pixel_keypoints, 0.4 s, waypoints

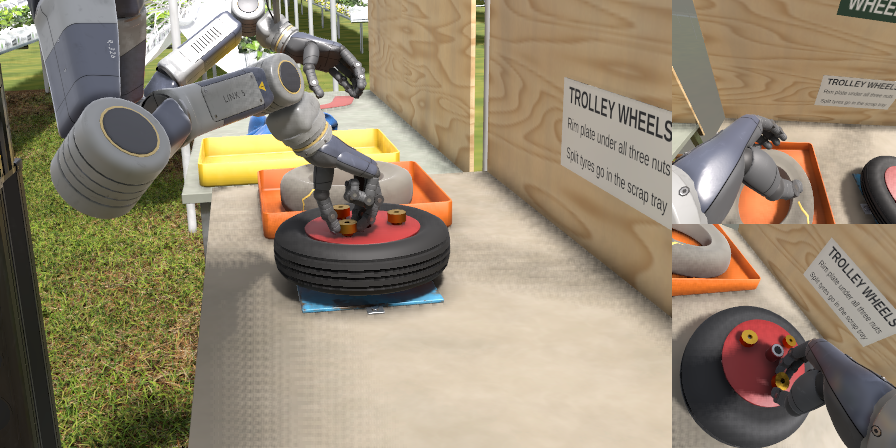R 15 -2 1200, 4 95 30, 87 -18 46, 19, tips 17 30 123, 24 64 125, 6 64 124, -10 41 57, -22 41 52. L 6 -251 1568, 32 87 -38, -92 20 -33, 65, tips 15 -7 124, 21 -87 125, 4 -87 126, -13 -87 122, -28 -89 109. Base. Camera 457, -3 -96 -29

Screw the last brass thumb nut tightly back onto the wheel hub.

R507373502500497511518498492t500499500i500501500m500501500r500500500l500500500 L482220501482301501521291500t500500500i500499500m500499500r500500500 B500500500
